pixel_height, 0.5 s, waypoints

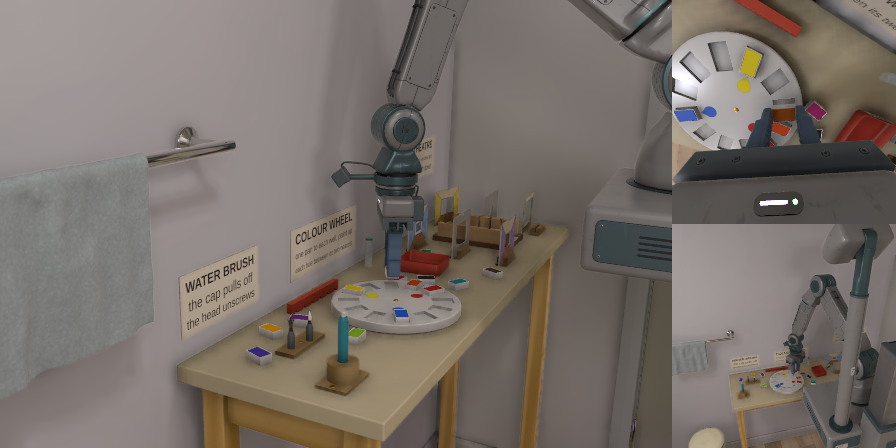R 95 353 1112, -1 100 0, -3 0 100, 30. Base. Camera 402, 0 25 97, 100 -1 0

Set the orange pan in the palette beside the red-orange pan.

R391271038500500500497 B500500500
